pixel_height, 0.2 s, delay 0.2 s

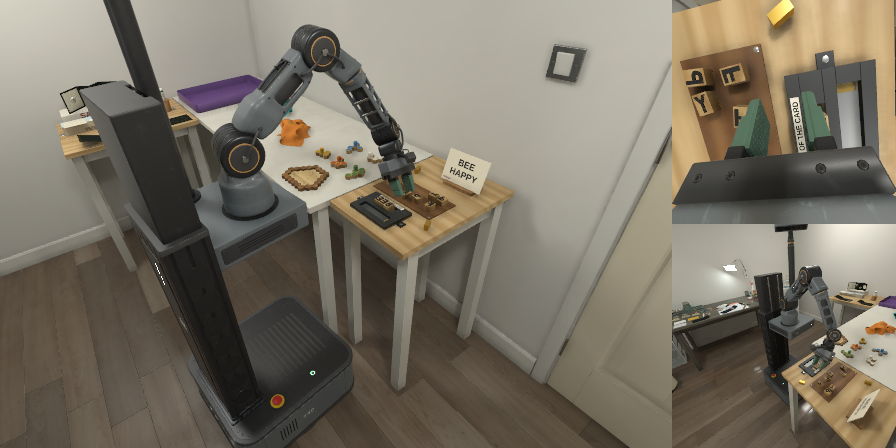R 180 624 1006, 29 85 -43, -82 -1 -57, 36. Base. Camera 702, -3 59 80, 100 5 0

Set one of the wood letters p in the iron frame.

R432187076485505490503 B500500500
